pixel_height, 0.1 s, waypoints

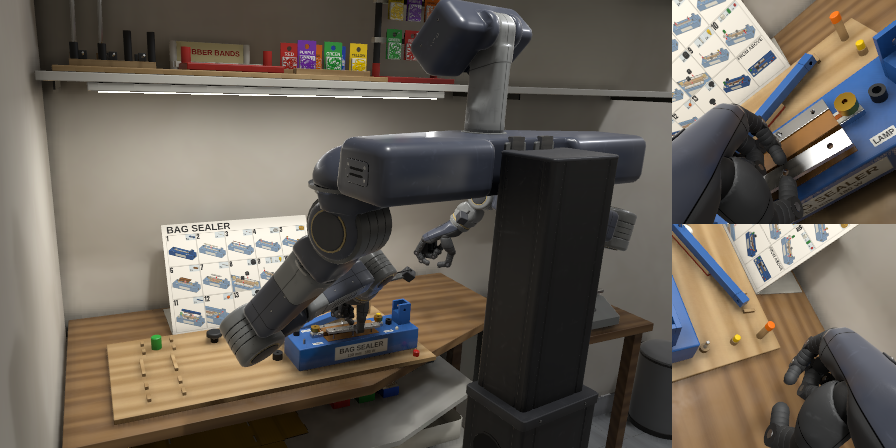R 279 478 1427, -1 100 0, -89 -1 47, 10, tips 17 30 107, 18 65 108, 7 44 74, -10 40 66, -22 39 60. L 57 569 1222, -2 100 9, 41 9 -91, 6, tips 18 -31 107, 18 -60 109, 6 -45 63, -10 -43 56, -22 -42 51. Base. Camera 657, 1 25 97, 100 -3 0

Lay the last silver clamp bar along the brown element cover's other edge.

R433267179500498500501t500499500i500500501m500501499r500500500l500500500 L351330081501500499494t500492496i501509496m500501501r500500500l500500500 B500500500
